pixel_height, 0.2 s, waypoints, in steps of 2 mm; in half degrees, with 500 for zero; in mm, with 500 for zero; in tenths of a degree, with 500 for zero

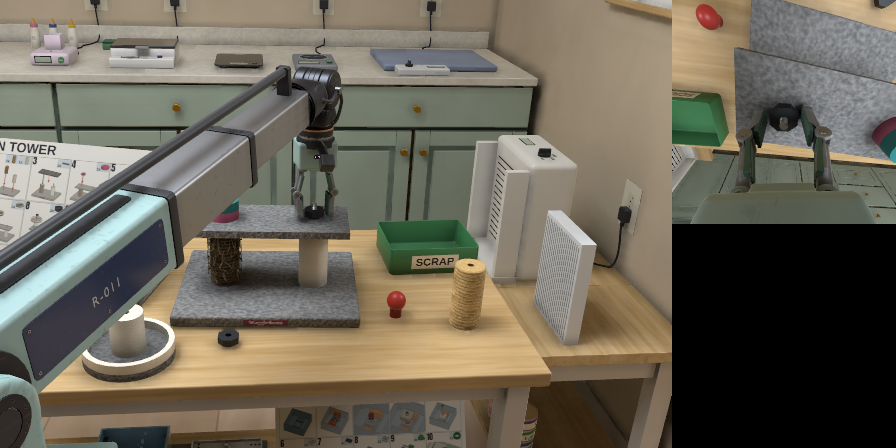R -25 507 1253, 0 100 0, -96 0 -28, 45. Base. Camera 1405, 1 39 92, 100 -3 0

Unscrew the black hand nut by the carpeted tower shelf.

R313207449500608500500 B500501500
